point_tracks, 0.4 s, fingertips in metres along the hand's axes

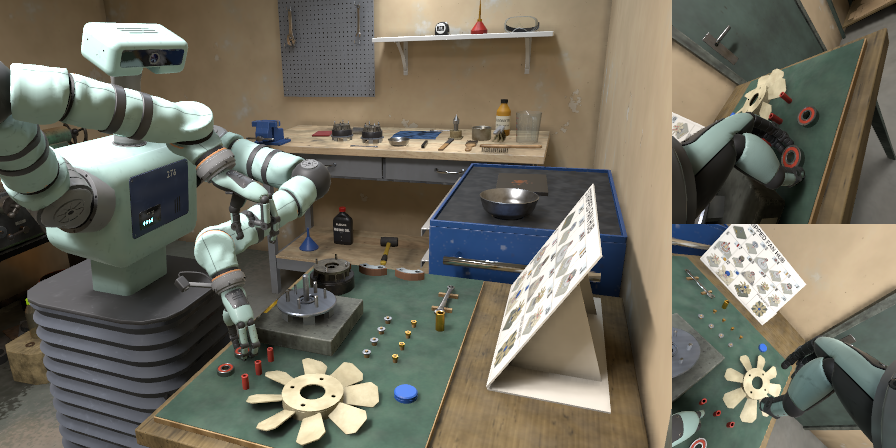R -133 18 916, 4 95 32, 93 9 -37, 31, tips 12 9 104, 13 69 105, 5 37 62. L -178 238 1054, 4 95 32, -62 -23 75, 29, tips 13 -17 104, 20 -58 106, 5 -60 105. Base. Camera 583, -4 -95 -32
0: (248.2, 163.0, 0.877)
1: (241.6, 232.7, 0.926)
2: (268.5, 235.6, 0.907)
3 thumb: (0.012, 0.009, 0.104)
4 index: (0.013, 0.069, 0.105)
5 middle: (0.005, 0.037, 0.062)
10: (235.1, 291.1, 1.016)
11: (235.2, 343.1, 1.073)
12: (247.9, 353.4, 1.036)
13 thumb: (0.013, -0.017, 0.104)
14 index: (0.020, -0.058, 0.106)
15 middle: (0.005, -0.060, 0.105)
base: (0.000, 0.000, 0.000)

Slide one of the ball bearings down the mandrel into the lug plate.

0: (248.2, 163.0, 0.877)
1: (241.6, 232.6, 0.926)
2: (268.4, 235.5, 0.907)
3 thumb: (0.013, 0.009, 0.104)
4 index: (0.013, 0.068, 0.105)
10: (234.6, 287.7, 1.013)
11: (236.9, 341.8, 1.064)
12: (244.8, 348.2, 1.041)
13 thumb: (0.014, -0.033, 0.100)
14 index: (0.019, -0.050, 0.103)
15 middle: (0.005, -0.052, 0.102)
